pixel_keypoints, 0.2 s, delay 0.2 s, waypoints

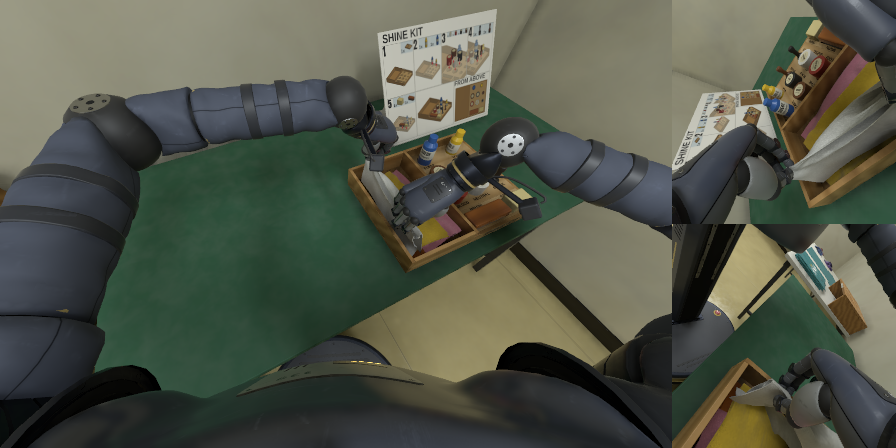R 159 4 513, -8 40 91, -90 36 -23, 1, tips 16 41 123, 21 56 125, 5 56 125, -13 51 122, -27 52 110. L 84 -164 580, -15 25 96, -90 36 -23, 0, tips 16 -45 122, 22 -57 126, 4 -55 124, -13 -51 122, -28 -53 109. Base. Head -3 57. Camera 524, 0 -54 -84

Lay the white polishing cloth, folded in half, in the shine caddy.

R601454540578500523572503525t502517493i499489496m500494497r500499500l500501500 L554355535533403528540399528t502487494i499513495m501504498r500500500l500499500 B500500500 E499499
